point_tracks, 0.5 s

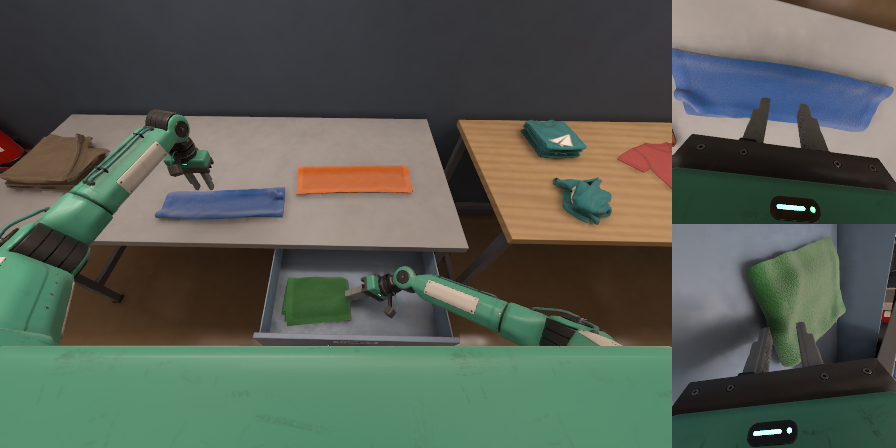R 55 244 862, -79 37 50, -62 -47 -63, 30. L -419 -122 798, 0 58 81, -100 0 0, 34. Base. Head 0 54. Camera 1537, 0 -58 -81
0: (381.8, 285.8, 0.802)
1: (355.2, 296.4, 0.878)
2: (346.7, 292.1, 0.846)
10: (184.4, 154.0, 0.700)
11: (194.3, 184.5, 0.798)
12: (211.3, 184.5, 0.798)
base: (0.000, 0.000, 0.000)
head: (0.000, 0.948)

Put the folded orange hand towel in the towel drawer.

0: (395.4, 276.9, 0.742)
1: (369.8, 289.3, 0.829)
2: (359.5, 285.2, 0.801)
10: (184.6, 153.9, 0.700)
11: (194.5, 184.4, 0.797)
12: (211.5, 184.4, 0.797)
